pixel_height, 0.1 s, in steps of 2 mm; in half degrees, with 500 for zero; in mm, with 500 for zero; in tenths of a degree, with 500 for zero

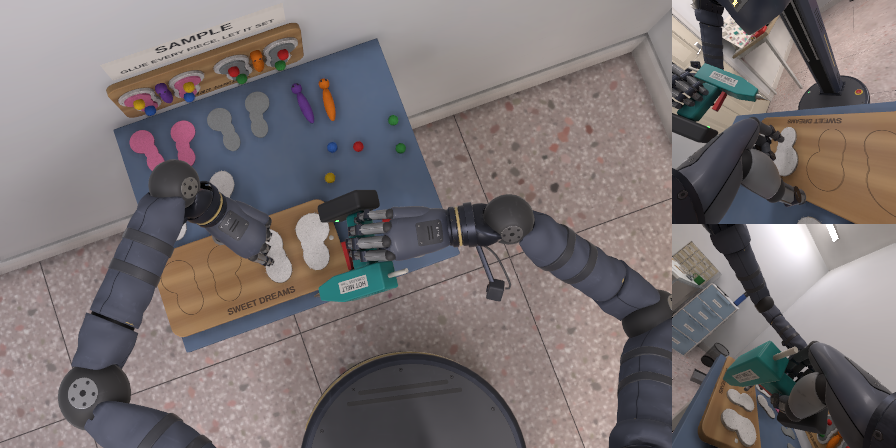R 39 1221 139, -71 70 2, -68 -69 -23, 22, tips 15 27 124, 20 64 125, 4 63 125, -13 62 122, -29 61 109. L -153 1330 154, 1 100 0, -86 1 52, 54, tips 15 1 125, 15 -92 127, 6 -43 75, -10 -40 66, -21 -39 59. Base. Camera 2164, 0 99 14, 100 0 0

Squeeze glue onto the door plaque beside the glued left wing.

R340238470501500500485t500534486i500484494m501492496r500495498l500500500 L237244417500474500494t500495498i500504496m500500500r500500500l500500500 B500500500
